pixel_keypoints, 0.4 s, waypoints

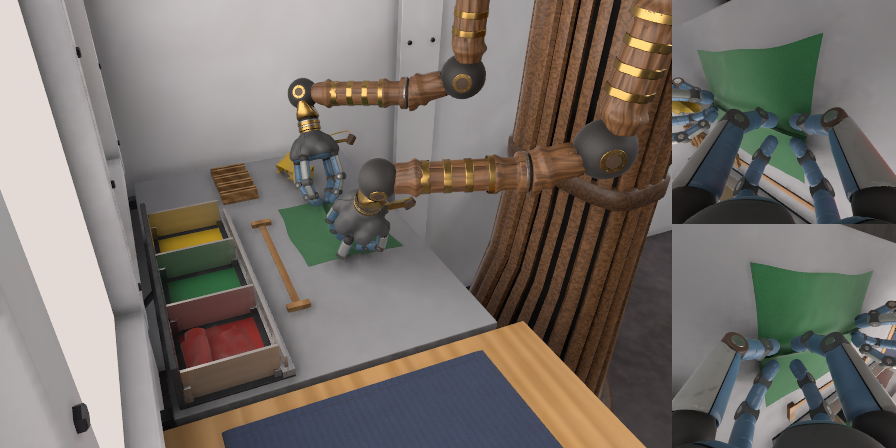R -34 -68 1528, 19 98 3, -48 12 -87, 29, tips 0 -22 177, 27 0 179, 0 26 179, -25 2 178. L 37 39 1357, -16 44 88, 87 48 -9, 32, tips 0 25 178, 26 0 179, 0 -27 179, -27 -1 178. Base. Camera 794, -2 -84 -54

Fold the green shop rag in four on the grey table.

R477396503489460500483462507t500506501i491500500m500491500r507499500 L525493499522533499508521498t500494501i491500499m500509499r508502500 B500500500
